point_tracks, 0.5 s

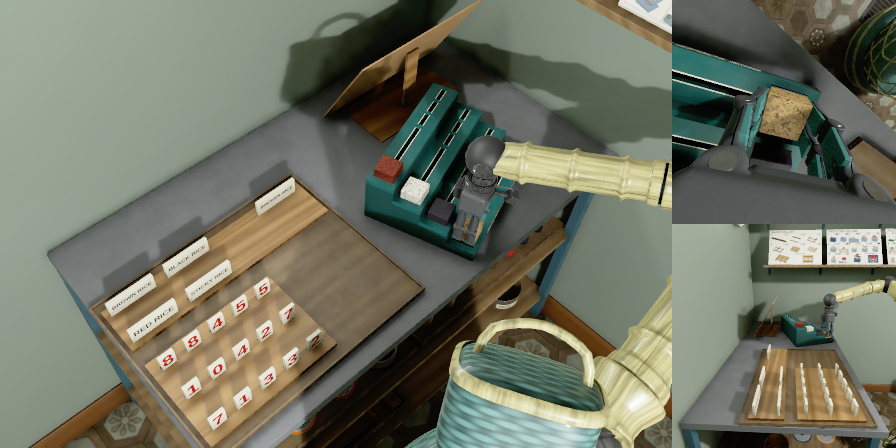R 302 5 1590, 0 60 80, -48 70 -53, 49. Base. Camera 1337, 0 -60 -80
0: (477.1, 191.5, 1.494)
1: (474.0, 214.7, 1.608)
2: (462.5, 236.1, 1.572)
base: (0.000, 0.000, 0.000)

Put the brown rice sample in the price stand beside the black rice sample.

0: (476.2, 194.8, 1.503)
1: (472.3, 219.1, 1.614)
2: (462.5, 237.5, 1.583)
